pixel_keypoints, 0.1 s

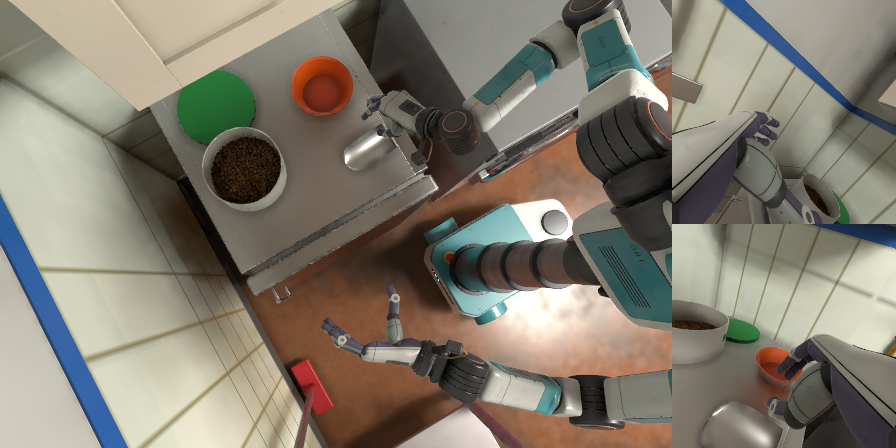R 89 -231 1097, -42 11 90, -62 -76 -19, 35, tips 15 23 122, 24 72 123, 6 73 123, -8 31 78, -18 32 70. L 39 153 878, -48 -80 36, 88 -45 18, 93, tips 20 20 118, 24 -117 111, 5 -107 122, -13 -105 120, -28 -102 98. Camera 1207, 0 -11 -99

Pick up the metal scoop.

R590314508565355505551326505t500500500i500500500m500500500r500500499l500500500 L554711500547601500493645500t500500500i500500500m500500500r500500501
